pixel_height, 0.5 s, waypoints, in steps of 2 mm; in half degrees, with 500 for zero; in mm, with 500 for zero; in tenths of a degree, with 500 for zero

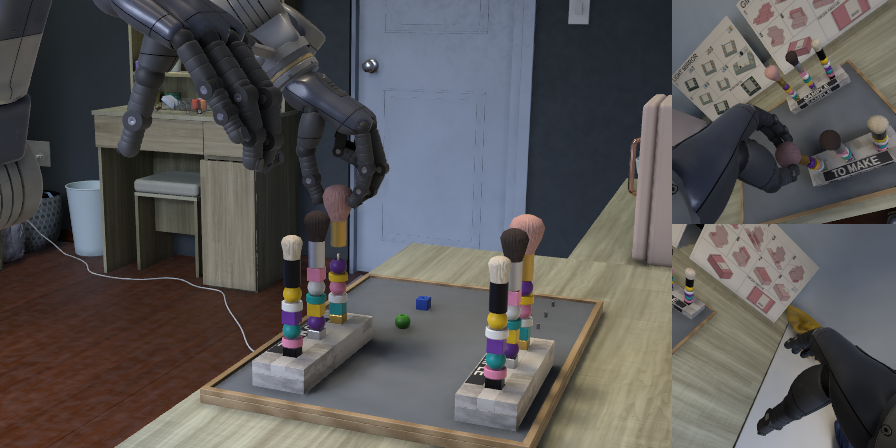R -102 100 703, 0 100 0, 92 0 -38, 96, tips 15 -12 123, 21 106 124, 4 106 125, -13 107 122, -28 104 102. L 4 206 1070, 0 100 0, -96 0 28, 28, tips 15 -25 124, 23 -67 125, 6 -68 125, -10 -43 56, -22 -41 51. Base. Camera 1198, 0 22 98, 100 -1 0

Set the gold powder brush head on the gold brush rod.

R196145549 L337205489500500500485t501493499i500505499m500505499r500500500l501501500 B500500500
